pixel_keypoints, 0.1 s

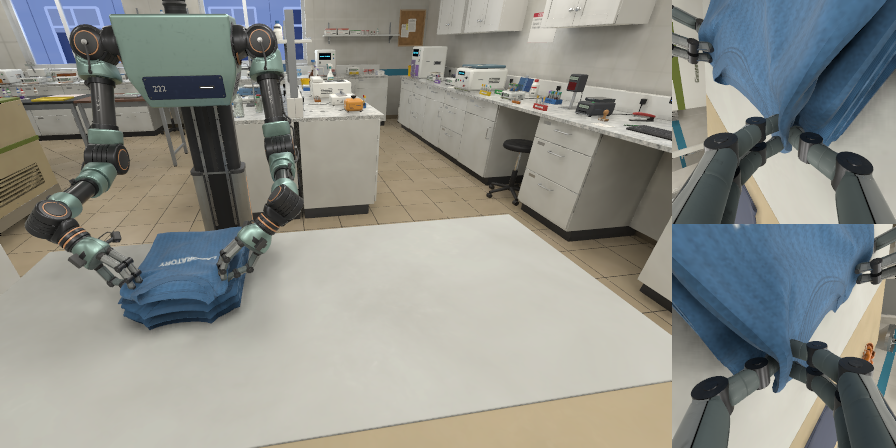R -502 146 806, 72 67 17, 65 -58 -50, 1, tips 0 -9 144, 12 9 145, -12 9 146. L -277 126 833, -63 77 0, 59 48 65, 1, tips 0 11 147, 12 -7 148, -12 -7 148. Base. Camera 1412, -1 -88 -48

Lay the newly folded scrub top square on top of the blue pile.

R255542503295591500297587505t500513494i500490496m500489495 L421520502393575499389573505t500478490i500518491m500517492 B500500500
